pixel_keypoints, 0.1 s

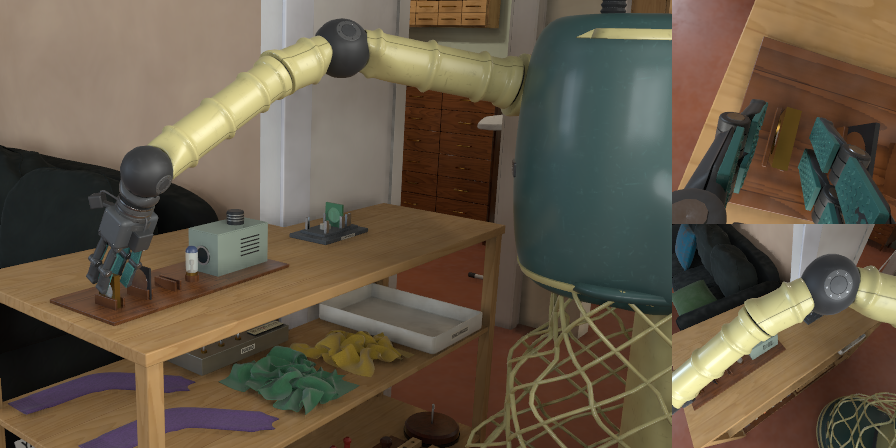R -410 93 1382, -40 79 47, 59 -17 79, 40. Base. Camera 1230, 3 -97 -23

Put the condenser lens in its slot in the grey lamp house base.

R294497500270577510282572490
